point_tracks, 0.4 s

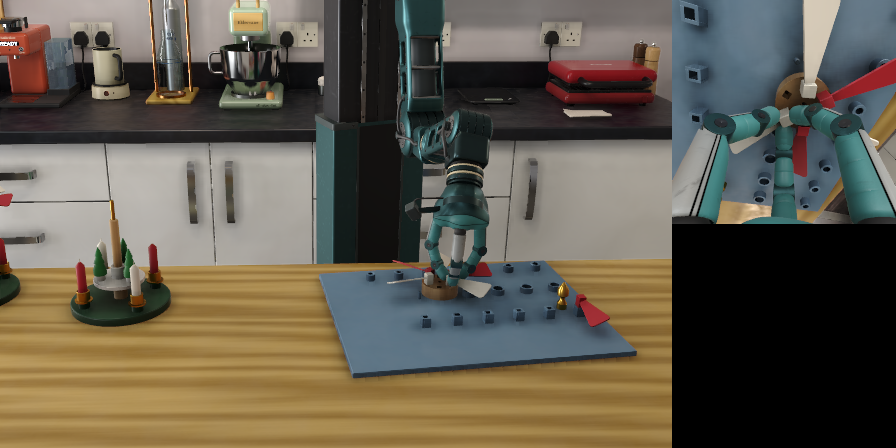R 197 85 1347, -7 94 34, 12 -33 93, 10, tips 0 -14 152, 13 7 152, -10 6 151. Base. Camera 600, 1 -94 -35
0: (460.8, 206.1, 1.305)
1: (452.3, 276.9, 1.332)
2: (452.0, 269.8, 1.361)
3: (0.000, -0.014, 0.152)
4: (0.013, 0.007, 0.152)
5: (-0.010, 0.006, 0.151)
base: (0.000, 0.000, 0.000)

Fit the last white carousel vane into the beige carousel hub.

0: (460.9, 205.2, 1.305)
1: (452.3, 276.8, 1.329)
2: (452.1, 268.3, 1.363)
3: (0.000, -0.016, 0.152)
4: (0.016, 0.009, 0.152)
5: (-0.014, 0.008, 0.151)
